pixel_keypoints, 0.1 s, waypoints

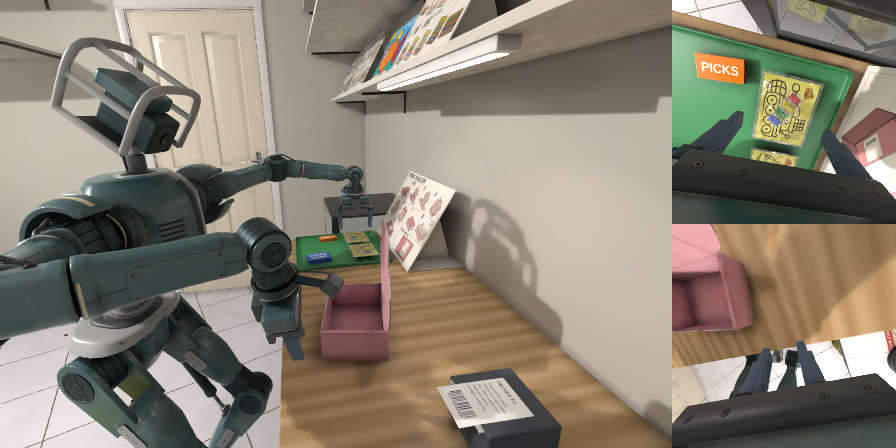R -65 198 568, 16 82 55, 7 55 -83, 35. L 79 5 1371, 4 95 31, 99 -7 11, 108. Base. Camera 500, -5 -95 -30

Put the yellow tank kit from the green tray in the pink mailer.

R443598502462654501460695500 L518463505534503505503508505 B500500500
